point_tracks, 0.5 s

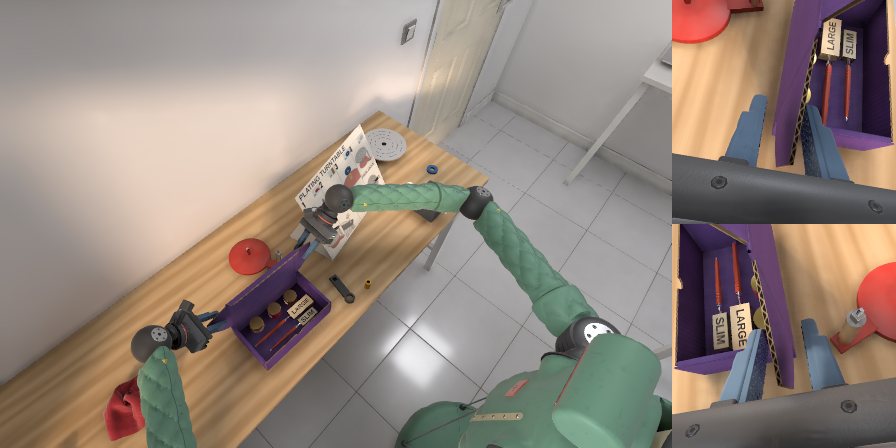R -108 87 1235, -57 79 25, -71 -62 35, 30. L -333 270 1099, 48 -6 87, 71 61 -35, 29. Base. Camera 1249, 4 -56 -82
0: (322.0, 220.5, 1.205)
1: (306.2, 255.4, 1.226)
2: (295.7, 245.4, 1.243)
10: (181.7, 331.8, 0.994)
11: (222.2, 324.9, 1.091)
12: (211.7, 312.8, 1.108)
base: (0.000, 0.000, 0.000)

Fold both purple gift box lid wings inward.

0: (321.9, 220.6, 1.204)
1: (305.4, 254.9, 1.227)
2: (296.2, 246.1, 1.242)
10: (181.6, 332.2, 0.994)
11: (221.3, 324.3, 1.091)
12: (212.5, 314.2, 1.106)
